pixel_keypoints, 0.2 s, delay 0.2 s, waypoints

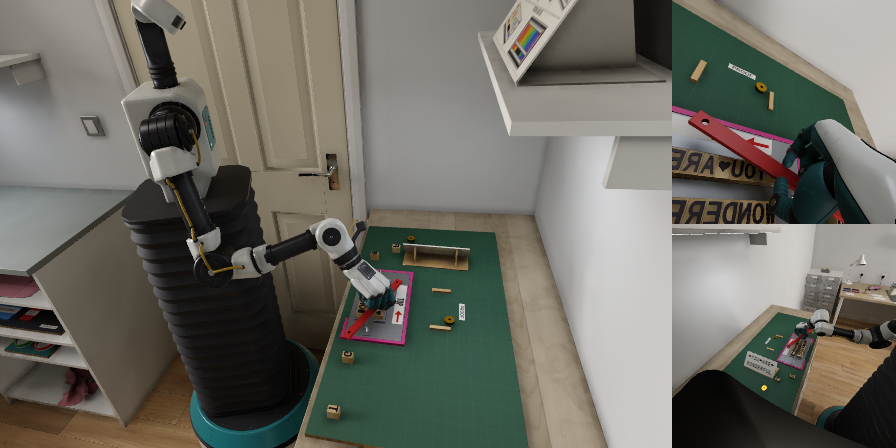R 101 209 1036, 9 85 52, 82 24 -53, 6, tips 18 32 107, 18 60 108, 6 45 63, -10 43 56, -22 41 51. Base. Camera 789, -9 -85 -52

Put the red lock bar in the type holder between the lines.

R534542555532597548539597557t500509495i502490495m500500500r500499500l501498502 B500500499
